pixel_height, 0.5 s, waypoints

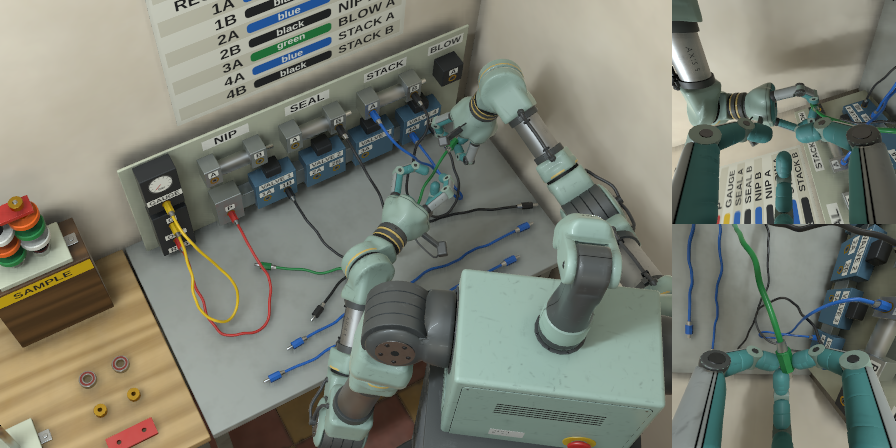R 228 1515 1081, -24 96 15, -18 -20 96, 11, tips 0 -14 132, 14 9 133, -10 2 130. L 178 1448 961, 56 0 83, 15 98 -11, 29, tips 0 23 133, 19 -11 133, -19 -11 133. Base. Camera 1761, -1 86 51, 100 1 0

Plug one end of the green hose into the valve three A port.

R455143247500500499489t500505496i487493491m508501496 L441160256471500463501t500500500i500500500m500500500 B500500500
